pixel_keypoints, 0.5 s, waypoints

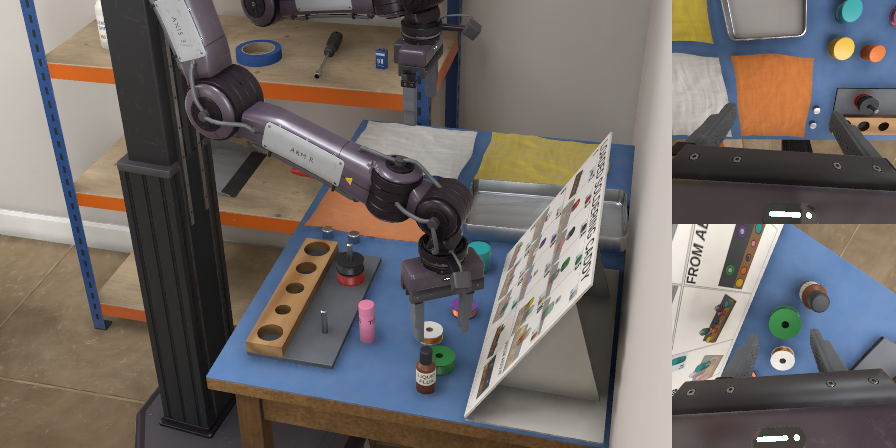R 156 154 1421, 4 84 54, -96 18 -21, 60. L 149 -211 1680, 4 84 54, -37 51 -78, 110. Base. Camera 1755, -4 -84 -54

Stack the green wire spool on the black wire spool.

R604603522 L584223500 B500500500
